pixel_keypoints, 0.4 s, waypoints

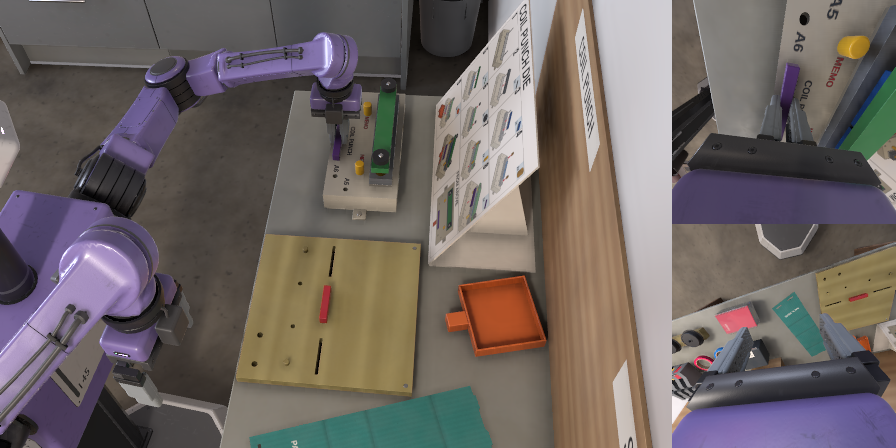R -205 159 881, 6 57 82, 23 -80 55, 94. L 6 -182 1499, 5 59 81, 99 6 -11, 13. Base. Camera 1148, -6 -59 -81

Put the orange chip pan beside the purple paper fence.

R301624500 L499302500517368499487365502 B500500500
